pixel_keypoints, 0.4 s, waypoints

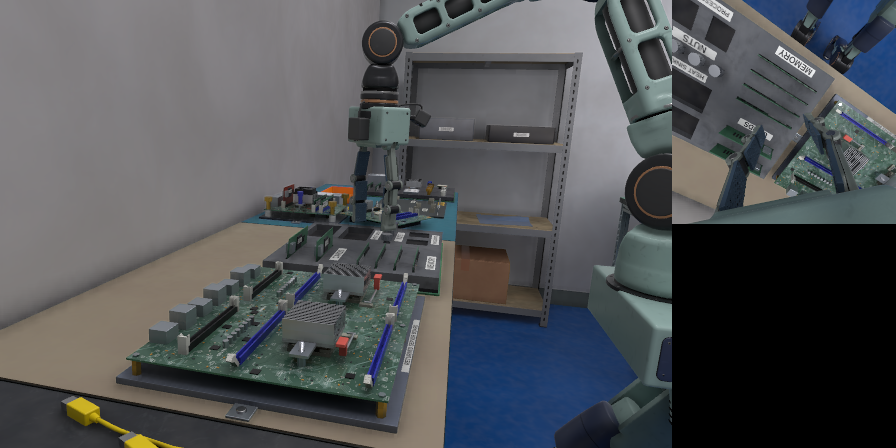R 65 -16 866, -3 98 21, 56 20 -81, 69. Base. Camera 252, 3 -98 -21

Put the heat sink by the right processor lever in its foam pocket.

R525385390517491406527510378 B500500500
